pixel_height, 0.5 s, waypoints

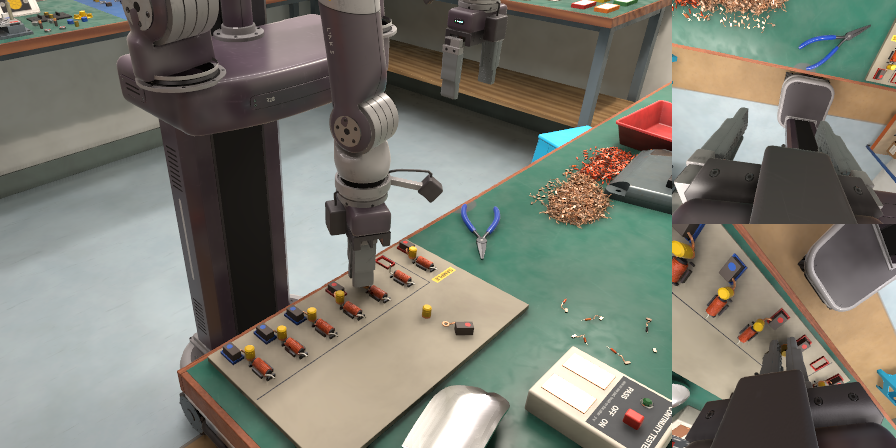R 32 488 636, 0 100 0, -23 0 97, 11. L 221 324 945, -1 100 0, -72 0 -69, 94. Base. Camera 526, 0 54 84, 100 1 0

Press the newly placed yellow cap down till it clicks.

R360269044500500500515 L468082202 B500500500
